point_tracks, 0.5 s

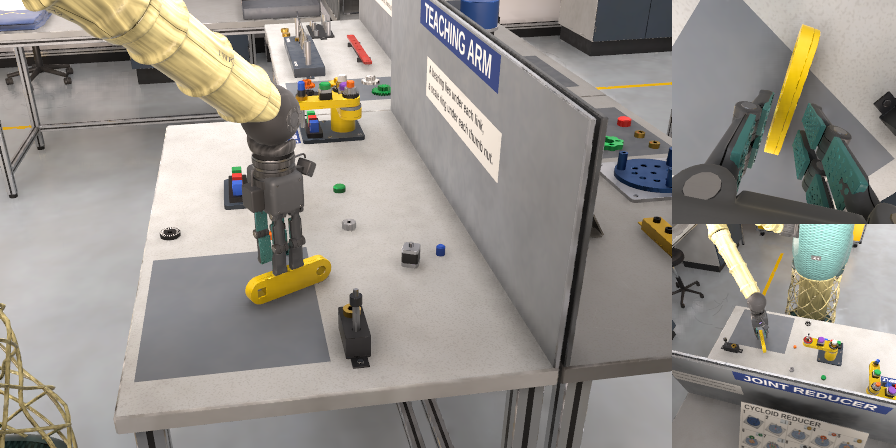R -88 48 1159, 2 88 47, 57 38 -73, 33. Base. Camera 652, -2 -88 -47
0: (274.3, 184.3, 1.102)
1: (270.7, 246.8, 1.179)
2: (287.8, 260.4, 1.140)
base: (0.000, 0.000, 0.000)

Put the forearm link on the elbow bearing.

0: (275.7, 201.2, 1.117)
1: (272.1, 262.2, 1.192)
2: (289.1, 276.0, 1.154)
